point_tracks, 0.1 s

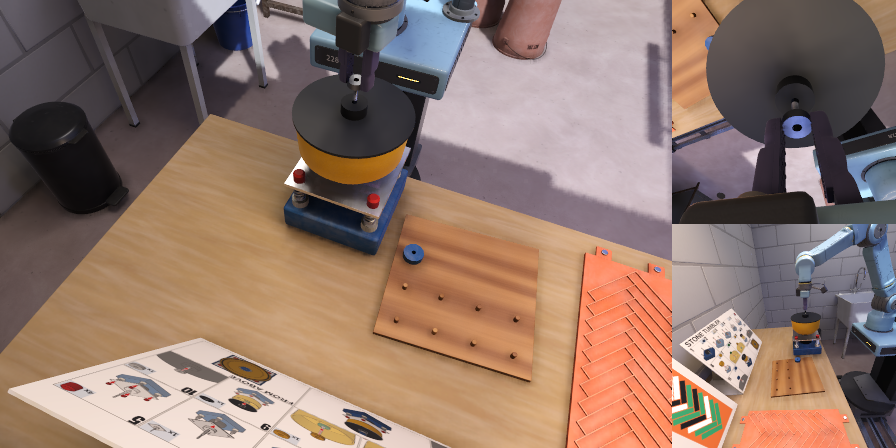R 34 -179 545, -3 58 81, -82 -47 31, 19. Base. Camera 605, 3 -58 -82
0: (371.8, -23.3, 0.447)
1: (376.2, 83.4, 0.539)
2: (349.2, 71.6, 0.551)
base: (0.000, 0.000, 0.000)

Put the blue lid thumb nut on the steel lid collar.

0: (371.7, -22.2, 0.448)
1: (369.4, 81.2, 0.543)
2: (355.7, 75.2, 0.549)
